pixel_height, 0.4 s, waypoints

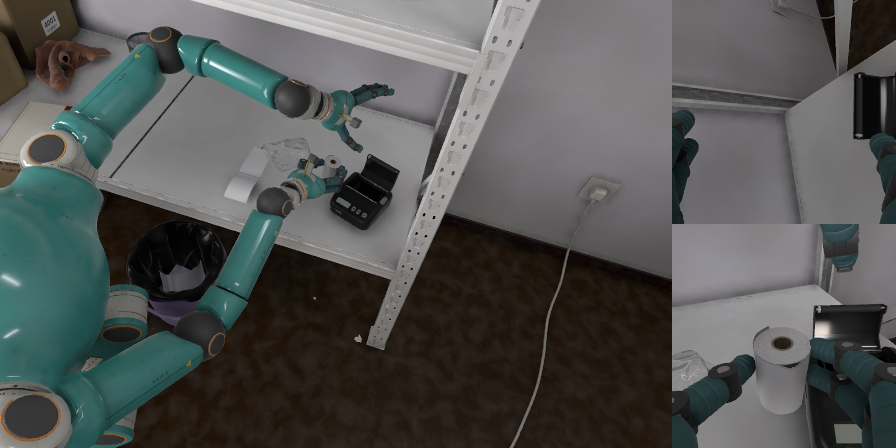R 78 870 832, 52 32 79, 84 -1 -55, 37, tips 0 -30 145, 12 26 147, -12 23 146. L 161 742 875, 77 49 41, -32 85 -43, 126, tips 0 75 145, 12 -74 147, -12 -74 147. Camera 981, 8 79 60, 99 -11 0

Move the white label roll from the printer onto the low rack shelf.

R308178072501494500485t500513496i500487496m500491497 L370118239
